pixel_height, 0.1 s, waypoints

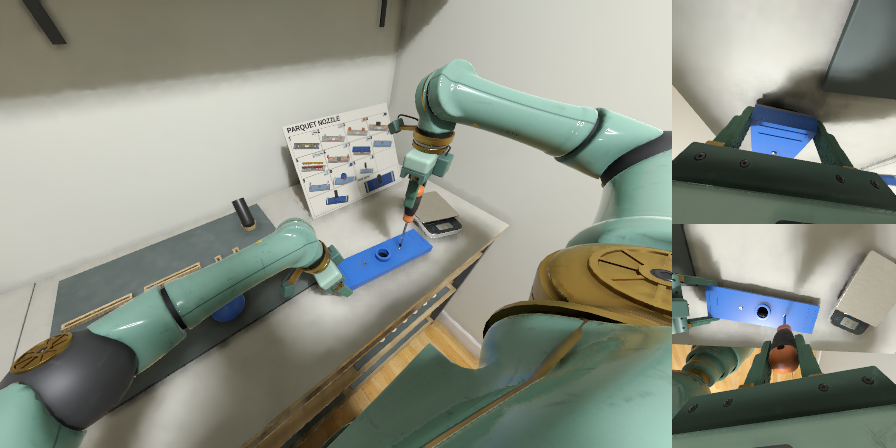R 174 309 403, 0 100 1, 62 -1 78, 31. L 7 494 312, 39 90 20, -47 0 88, 79. Base. Head -37 44. Camera 521, 0 70 72, 100 0 0

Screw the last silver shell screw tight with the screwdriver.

R412197209500554500491 L338277026500501501490 B500500500 E502500
